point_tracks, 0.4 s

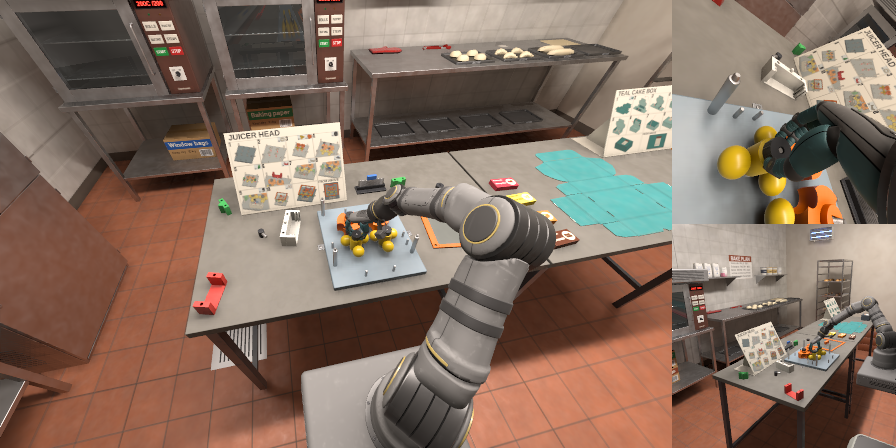R 65 34 817, 0 68 73, -84 -39 36, 24, tips 14 22 104, 18 58 105, 3 58 105. Base. Head -12 47. Camera 714, 0 -68 -73
0: (358.1, 206.2, 0.729)
1: (361.7, 236.7, 0.809)
2: (349.7, 231.0, 0.825)
3: (0.014, 0.022, 0.104)
4: (0.018, 0.058, 0.105)
5: (0.003, 0.058, 0.105)
base: (0.000, 0.000, 0.000)
head: (-0.202, 0.819)

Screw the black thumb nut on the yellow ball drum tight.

0: (357.7, 206.0, 0.730)
1: (358.3, 236.4, 0.810)
2: (352.5, 231.3, 0.825)
3: (0.016, 0.052, 0.091)
4: (0.017, 0.040, 0.099)
5: (0.004, 0.046, 0.101)
